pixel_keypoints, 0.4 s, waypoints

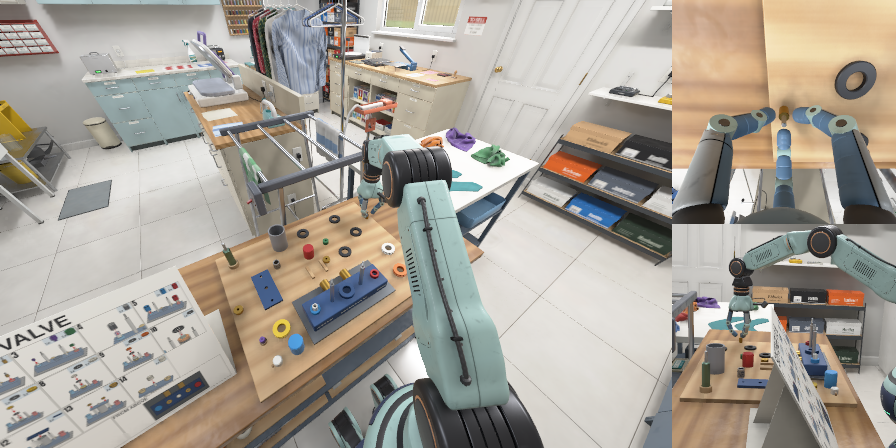R 126 -50 894, 0 73 69, -100 4 -3, 24, tips 0 -20 146, 17 10 146, -17 10 147. Base. Camera 634, 0 -72 -69

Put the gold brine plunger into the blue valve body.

R533447512534483510526484511t500500500i499500500m500500500 B500500500
